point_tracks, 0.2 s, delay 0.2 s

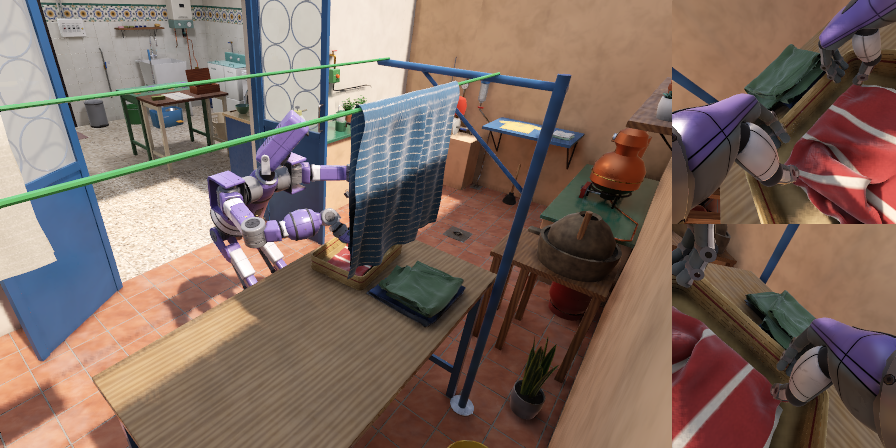R 99 145 1590, 14 89 43, 92 4 -39, 20, tips 15 30 124, 21 65 125, 4 65 125, -12 65 122. L 162 33 1716, 0 89 47, -61 -37 70, 35, tips 15 -22 124, 21 -72 126, 4 -72 126, -13 -72 122. Base. Camera 995, 4 -87 -50
0: (355.6, 232.6, 1.538)
1: (354.6, 258.1, 1.597)
2: (363.8, 258.9, 1.582)
3: (0.015, 0.030, 0.124)
4: (0.021, 0.065, 0.125)
5: (0.004, 0.065, 0.125)
6: (-0.012, 0.065, 0.122)
10: (373.0, 205.8, 1.660)
11: (367.6, 228.1, 1.735)
12: (376.0, 232.9, 1.697)
13: (0.015, -0.022, 0.124)
14: (0.021, -0.072, 0.126)
15: (0.004, -0.072, 0.126)
16: (-0.013, -0.072, 0.122)
base: (0.000, 0.000, 0.000)

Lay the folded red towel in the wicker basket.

0: (350.4, 225.6, 1.524)
1: (347.5, 251.2, 1.585)
2: (357.4, 251.9, 1.574)
3: (0.015, 0.029, 0.124)
6: (-0.012, 0.066, 0.122)
10: (373.0, 205.8, 1.660)
11: (367.6, 228.1, 1.735)
12: (375.9, 232.8, 1.697)
13: (0.015, -0.022, 0.125)
14: (0.021, -0.071, 0.126)
15: (0.004, -0.071, 0.125)
